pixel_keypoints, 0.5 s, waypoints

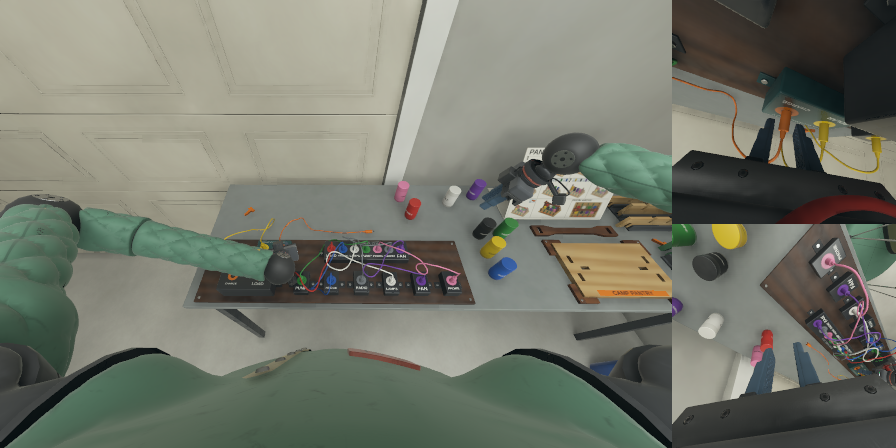R 448 -67 680, -29 41 86, -51 70 -50, 27. L -202 83 845, -20 -20 96, -96 22 -16, 27. Base. Head 0 54. Camera 816, 0 -58 -81

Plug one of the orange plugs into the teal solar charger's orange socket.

R689430499650457499647472499 L452519414443523423456516430 B500500500 E500500
